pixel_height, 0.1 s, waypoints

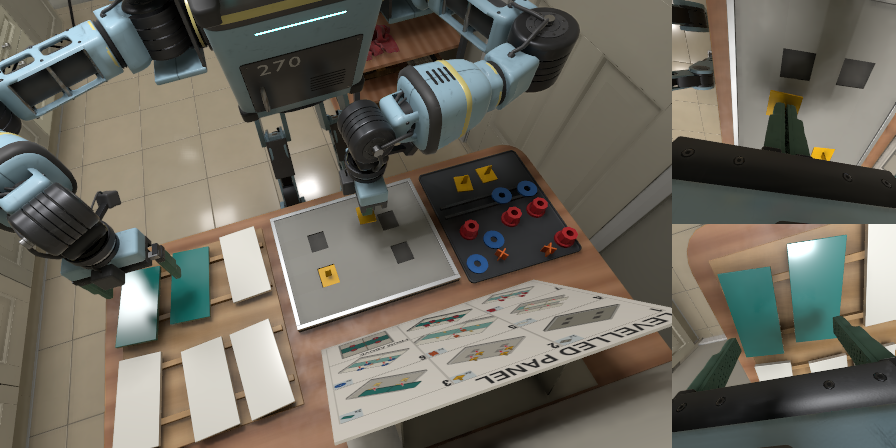R -384 594 243, 1 100 -1, 96 0 29, 110. L 14 628 398, 0 100 -1, 21 0 -98, 1. Base. Camera 701, -6 86 50, 100 7 0

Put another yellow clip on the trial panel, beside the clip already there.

R140280108499499500500 L339218069500504500499 B500501500
